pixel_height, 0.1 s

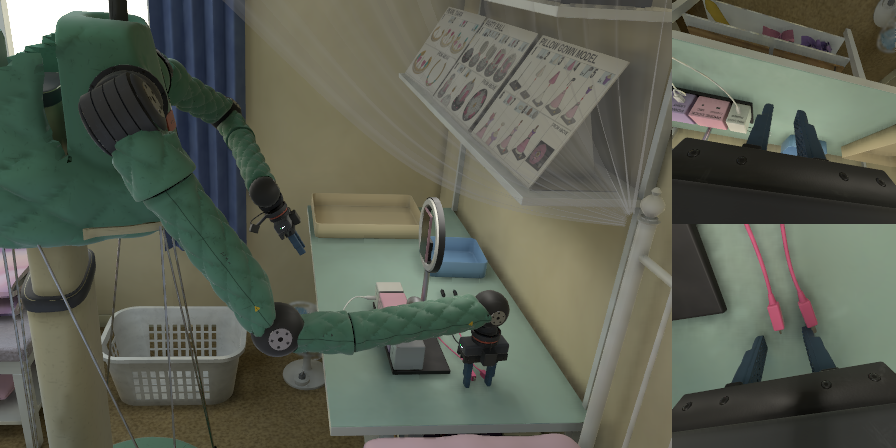R 400 945 1236, 0 100 0, 98 0 18, 46. L -64 806 1657, 52 85 5, -9 0 100, 28. Base. Camera 959, 2 40 92, 100 -5 0

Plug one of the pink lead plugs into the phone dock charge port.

R477380014500500500500 L300247154 B500500500
